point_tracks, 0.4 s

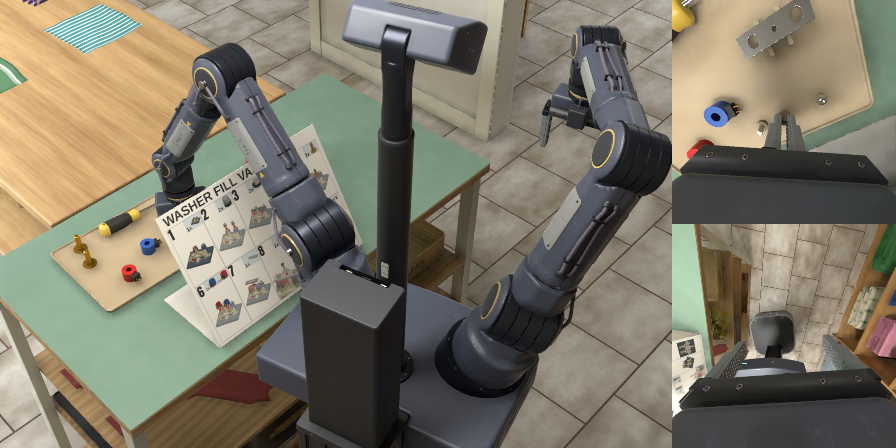R 451 -142 1631, 2 73 68, 86 33 -39, 110. L -335 25 1960, 3 73 68, 98 -15 12, 7. Base. Camera 1383, -2 -73 -68
0: (585.2, 95.0, 1.549)
1: (541.3, 137.9, 1.656)
2: (608.0, 158.4, 1.605)
10: (179.5, 194.3, 1.878)
11: (193.4, 233.2, 1.962)
12: (181.6, 235.0, 1.959)
base: (0.000, 0.000, 0.000)

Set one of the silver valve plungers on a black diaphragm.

0: (585.4, 95.2, 1.548)
1: (541.5, 138.0, 1.655)
2: (608.2, 158.6, 1.605)
10: (190.7, 168.3, 1.879)
11: (202.6, 208.5, 1.962)
12: (193.7, 209.8, 1.960)
